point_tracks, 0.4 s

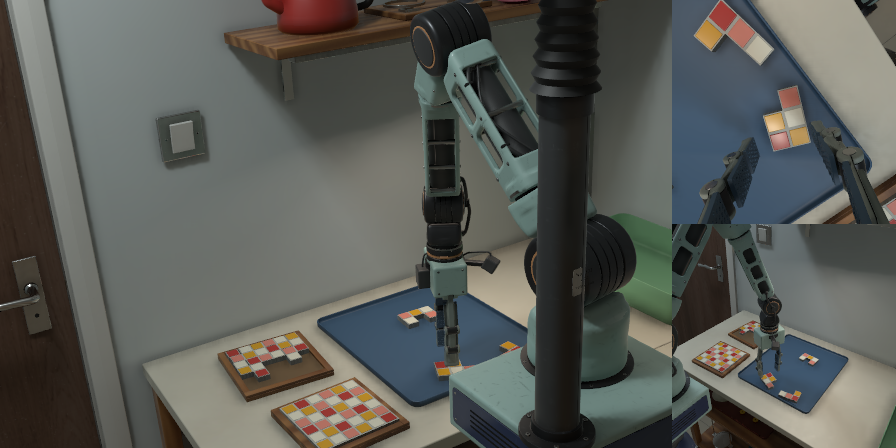R 205 223 1594, 7 92 38, 9 37 -92, 61. Base. Camera 882, -8 -92 -38
0: (444.7, 285.8, 1.548)
1: (441.8, 333.3, 1.631)
2: (451.0, 355.5, 1.556)
base: (0.000, 0.000, 0.000)

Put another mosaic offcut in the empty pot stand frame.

0: (451.1, 290.7, 1.547)
1: (448.2, 338.0, 1.630)
2: (457.1, 360.5, 1.555)
